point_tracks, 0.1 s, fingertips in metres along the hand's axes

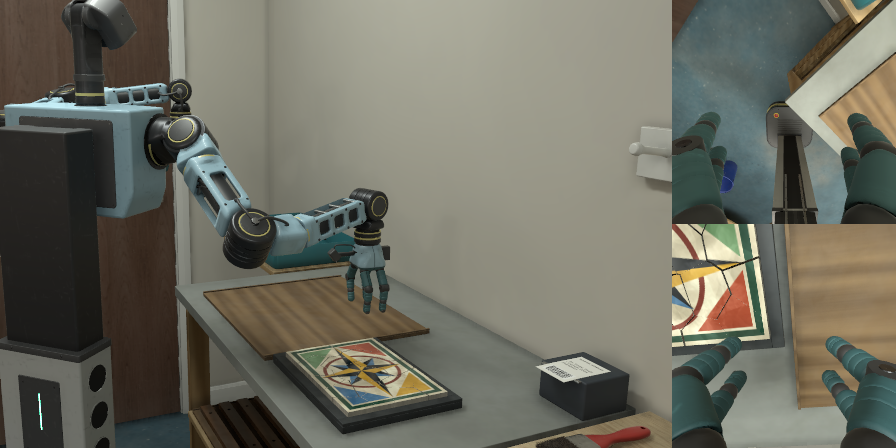R 69 172 1654, -1 98 20, -35 -19 92, 76, tips 19 -46 131, 19 46 131, -19 46 131, -19 -46 131. L -438 -155 2090, -2 98 22, 94 9 -32, 112, tips 19 66 131, 19 -66 131, -19 -66 131, -19 66 131. Base. Camera 636, 2 -98 -22
0: (366.4, 247.8, 1.629)
1: (374.0, 306.0, 1.610)
2: (357.4, 293.7, 1.697)
3 thumb: (0.019, -0.046, 0.131)
4 index: (0.019, 0.046, 0.131)
5 middle: (-0.019, 0.046, 0.131)
6 ring: (-0.019, -0.046, 0.131)
10: (179.9, 126.0, 2.064)
11: (201.5, 169.9, 2.069)
12: (161.0, 166.9, 2.111)
13 thumb: (0.019, 0.066, 0.131)
14 index: (0.019, -0.066, 0.131)
15 middle: (-0.019, -0.066, 0.131)
16 ring: (-0.019, 0.066, 0.131)
base: (0.000, 0.000, 0.000)

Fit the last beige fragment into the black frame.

0: (363.0, 239.9, 1.663)
1: (370.7, 296.9, 1.646)
2: (353.2, 284.6, 1.732)
4 index: (0.019, 0.047, 0.131)
6 ring: (-0.019, -0.047, 0.131)
10: (179.9, 126.0, 2.064)
11: (201.6, 169.9, 2.069)
12: (161.1, 166.9, 2.112)
